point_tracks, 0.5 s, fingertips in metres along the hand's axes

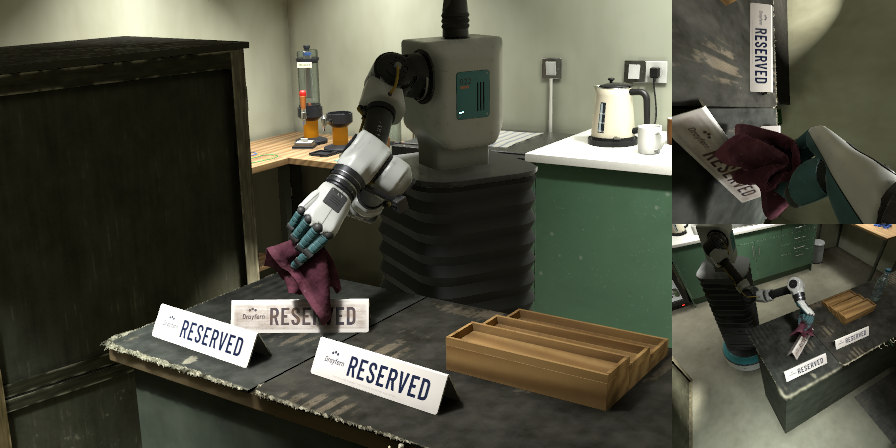R -65 61 1618, -61 75 27, -9 27 -96, 4, tips 18 35 123, 15 63 125, 6 45 63, -10 43 56, -22 42 51. Base. Camera 600, -5 -96 -26
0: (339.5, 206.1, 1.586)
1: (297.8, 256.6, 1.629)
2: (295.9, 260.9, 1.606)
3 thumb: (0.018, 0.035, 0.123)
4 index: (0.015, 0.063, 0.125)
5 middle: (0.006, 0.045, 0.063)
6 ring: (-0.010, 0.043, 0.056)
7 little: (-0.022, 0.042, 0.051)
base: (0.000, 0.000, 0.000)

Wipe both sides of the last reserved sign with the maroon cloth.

0: (341.5, 238.2, 1.599)
1: (299.9, 287.9, 1.641)
2: (298.4, 291.8, 1.621)
3 thumb: (0.017, 0.043, 0.120)
4 index: (0.017, 0.053, 0.122)
6 ring: (-0.010, 0.043, 0.057)
